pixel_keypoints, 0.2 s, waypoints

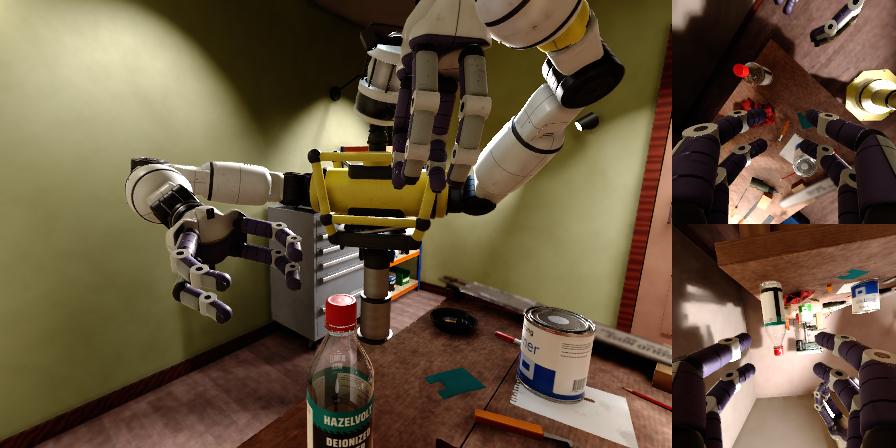R -125 90 533, 69 37 -63, 72 -23 65, 106, tips 29 -66 234, 29 65 235, -29 65 235, -29 -65 235. L 130 -74 475, -10 99 4, 3 -3 100, 64, tips 29 48 235, 29 -42 235, -29 -42 235, -29 42 235. Camera 396, 0 -98 -19

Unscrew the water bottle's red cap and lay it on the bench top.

R386555492384619479454577492t500499500i500501500m500501500r500499500 L592299486579430472588421497t500493498i500513497m500513497r500487497
